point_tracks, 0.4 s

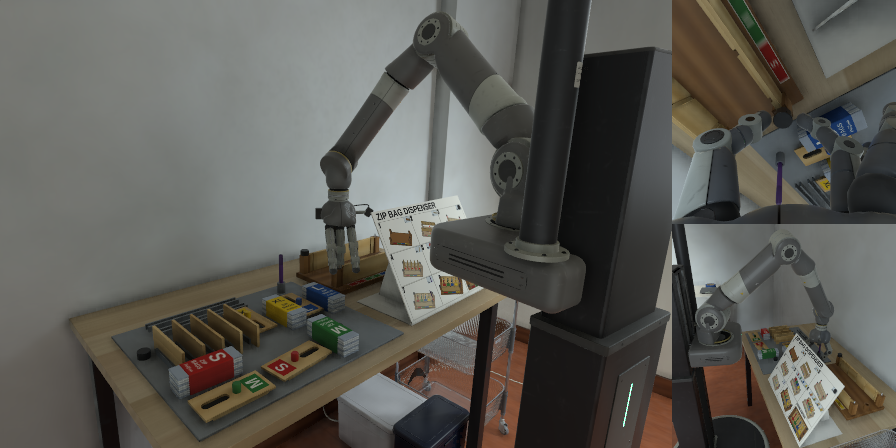R 4 101 1233, -1 97 24, 15 24 -96, 34, tips 0 -29 176, 30 124 157, 0 27 178, -30 123 159. Base. Camera 493, 2 -97 -24
0: (337.1, 217.6, 1.205)
1: (335.1, 254.8, 1.259)
2: (337.9, 260.6, 1.208)
3: (0.000, -0.029, 0.176)
4: (0.030, 0.124, 0.157)
5: (0.000, 0.027, 0.178)
6: (-0.030, 0.123, 0.159)
base: (0.000, 0.000, 0.000)

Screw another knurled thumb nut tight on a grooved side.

0: (336.9, 217.7, 1.205)
1: (335.2, 255.4, 1.253)
2: (337.3, 260.0, 1.213)
3: (0.000, -0.024, 0.176)
4: (0.030, 0.125, 0.158)
5: (0.000, 0.020, 0.178)
6: (-0.030, 0.125, 0.157)
